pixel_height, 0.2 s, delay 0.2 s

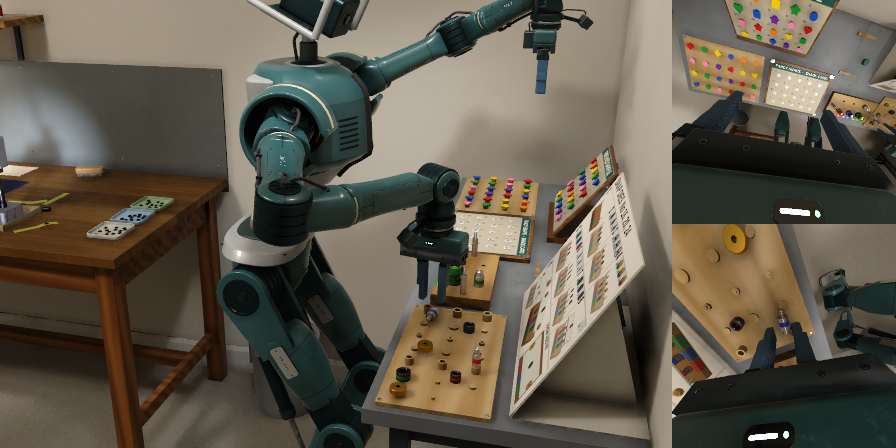R 168 603 1228, 0 100 0, -89 0 46, 24. L 455 312 1693, 0 100 0, -26 0 -97, 110. Base. Camera 655, 0 36 93, 100 1 0

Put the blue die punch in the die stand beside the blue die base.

R431298041500500500500 L540082343 B500500500
